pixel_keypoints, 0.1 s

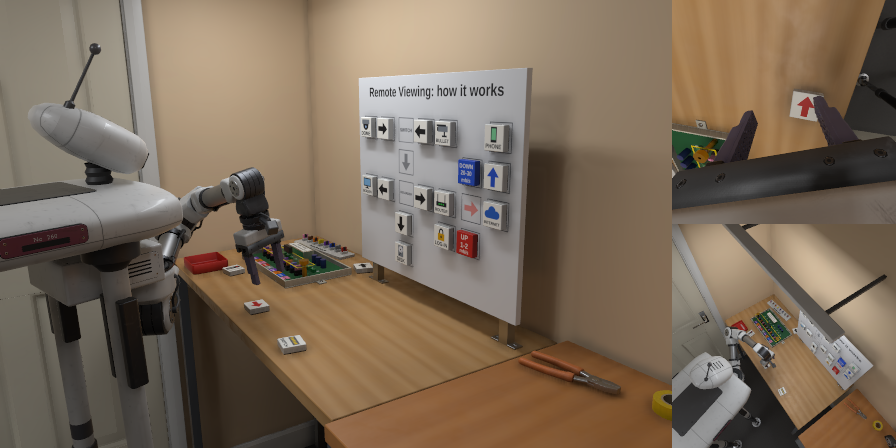R -163 117 1358, 18 93 31, -67 35 -66, 68. Base. Camera 523, -3 -97 -23

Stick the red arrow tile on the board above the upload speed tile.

R416513511440574505409591511 B500500500
